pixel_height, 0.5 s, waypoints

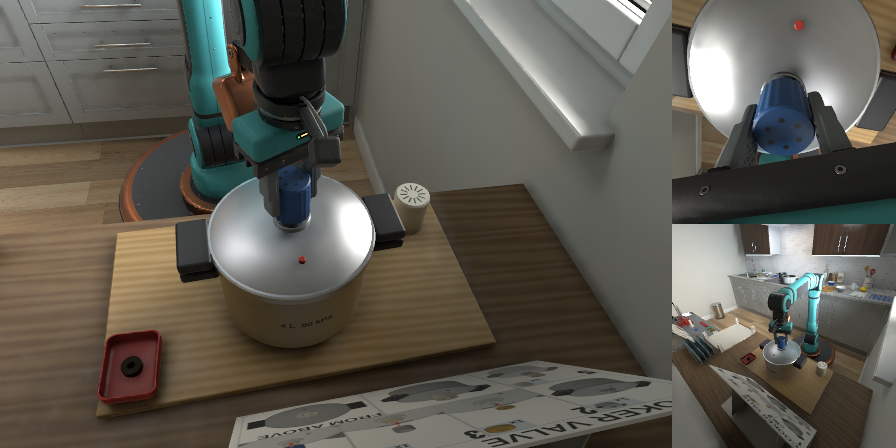R -31 402 396, 0 100 0, -78 0 -63, 44. Camera 614, 4 75 66, 100 -6 0

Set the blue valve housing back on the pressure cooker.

R291195212500509499490
